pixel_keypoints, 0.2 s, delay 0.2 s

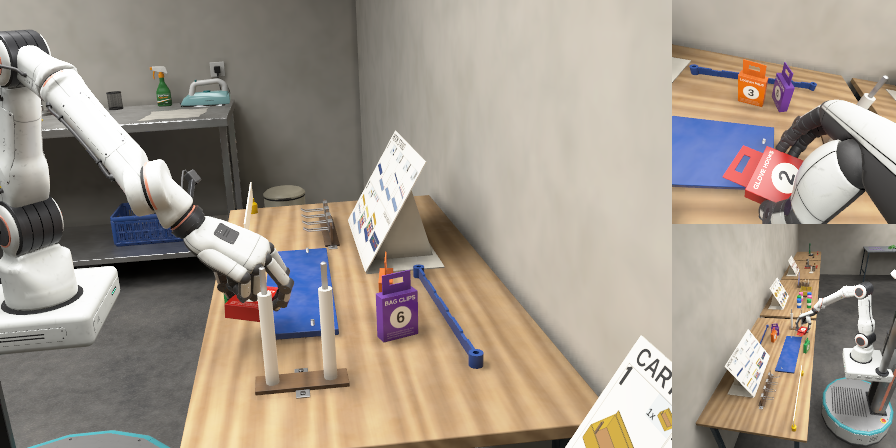R -154 136 1285, 11 79 61, 96 7 -26, 71, tips 21 18 177, 34 111 178, 9 110 178, -14 60 79, -31 60 72. Base. Camera 616, -5 -95 -31

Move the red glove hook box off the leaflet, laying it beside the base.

R386576478376650470417646487t501510499i499494499m500494499r500500500l501500500 B500500500
